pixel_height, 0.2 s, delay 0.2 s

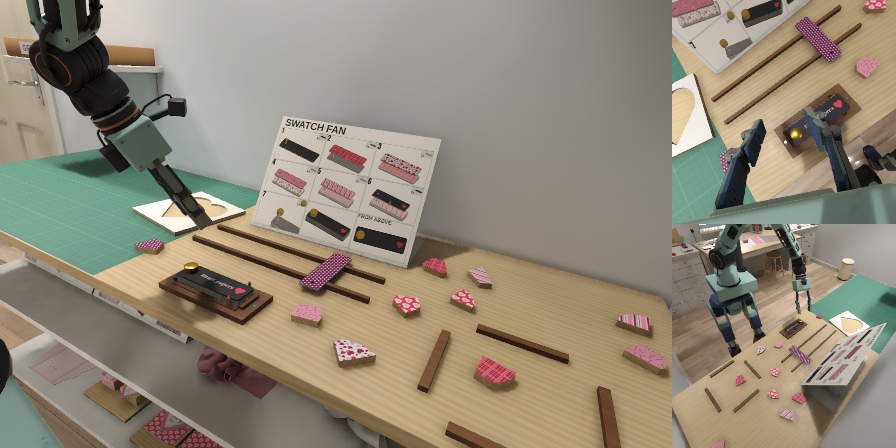R -241 266 633, 38 87 33, 64 1 -77, 62. Camera 413, 3 40 92, 100 -7 0

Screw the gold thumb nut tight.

R191199163508478492500
